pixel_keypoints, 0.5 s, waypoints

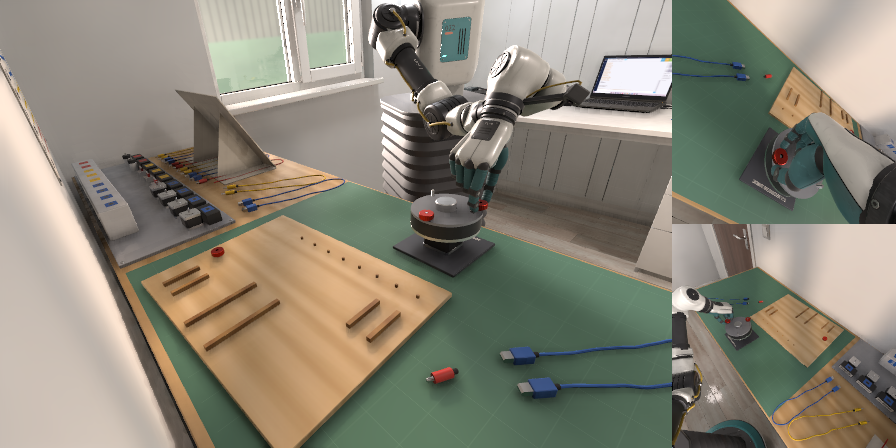R 257 -41 609, 9 87 49, -74 39 -56, 16, tips 14 25 124, 15 69 126, 6 44 64, -10 42 57, -22 42 52. Base. Camera 387, -9 -87 -48

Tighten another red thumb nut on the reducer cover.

R651364499636458512649472486t501499500i500500500m500499508r500498508l500499505 B500500500
